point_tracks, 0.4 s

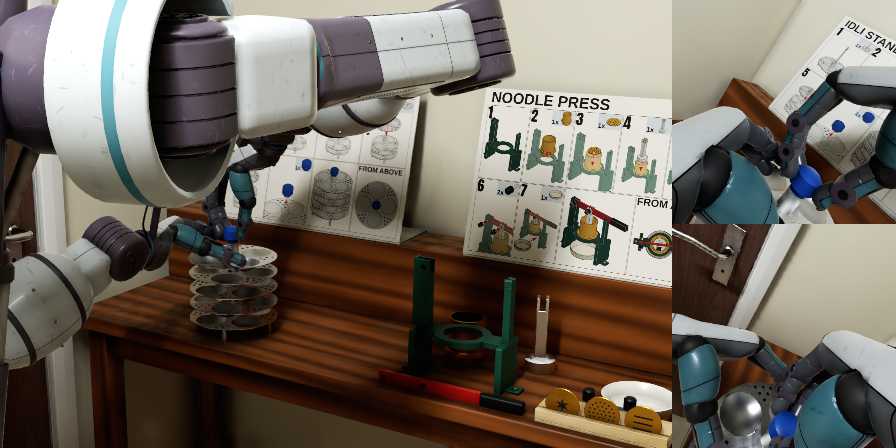R -187 9 1749, -2 97 23, -74 -17 66, 21, tips 20 38 152, 34 78 154, 8 81 155. L -199 48 1750, 85 29 45, 37 30 -88, 95, tips 27 -1 155, 33 -116 156, 10 -116 155. Base. Camera 625, 1 -97 -24
0: (230.4, 161.9, 1.721)
1: (238.6, 229.9, 1.735)
2: (223.4, 225.9, 1.762)
3: (0.020, 0.038, 0.152)
4: (0.034, 0.078, 0.154)
5: (0.008, 0.081, 0.155)
10: (162.2, 231.1, 1.695)
11: (232.9, 260.5, 1.699)
12: (215.6, 239.9, 1.800)
13: (0.027, -0.001, 0.155)
14: (0.033, -0.116, 0.156)
15: (0.010, -0.116, 0.155)
base: (0.000, 0.000, 0.000)

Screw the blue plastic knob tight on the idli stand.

0: (230.1, 162.5, 1.721)
1: (233.2, 230.2, 1.737)
2: (228.6, 226.9, 1.760)
3: (0.024, 0.062, 0.144)
4: (0.032, 0.069, 0.151)
5: (0.008, 0.067, 0.149)
10: (162.4, 232.5, 1.696)
11: (233.6, 263.0, 1.697)
12: (214.9, 240.5, 1.805)
13: (0.022, 0.004, 0.154)
14: (0.034, -0.119, 0.155)
15: (0.009, -0.119, 0.155)
